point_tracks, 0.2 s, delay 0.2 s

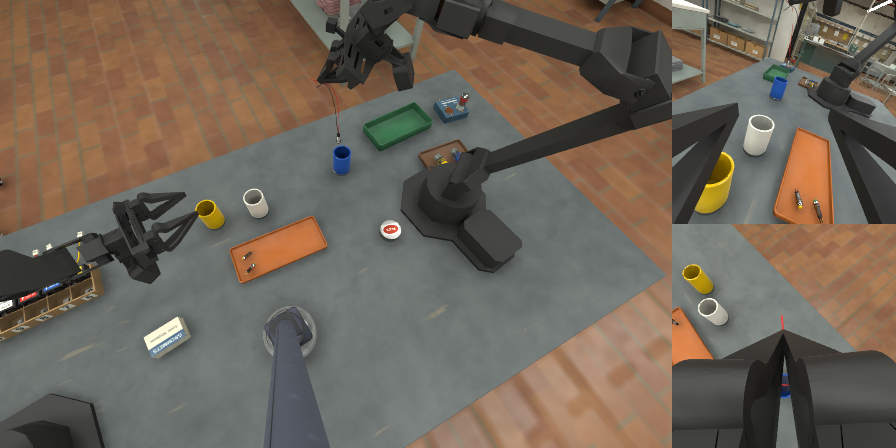R -23 -274 566, -63 22 75, 18 -89 41, 0. L -277 -31 552, 79 -48 39, 61 56 -56, 66. Camera 648, 0 -45 -89
0: (367.7, 34.6, 0.476)
1: (321.7, 82.0, 0.562)
2: (323.8, 74.7, 0.570)
10: (115.3, 238.7, 0.505)
11: (193.0, 219.1, 0.528)
12: (177.6, 194.6, 0.576)

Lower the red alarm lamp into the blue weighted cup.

0: (367.9, 34.9, 0.476)
1: (321.9, 82.2, 0.562)
2: (324.0, 74.9, 0.570)
10: (115.3, 238.7, 0.505)
11: (193.1, 219.1, 0.528)
12: (177.6, 194.6, 0.576)
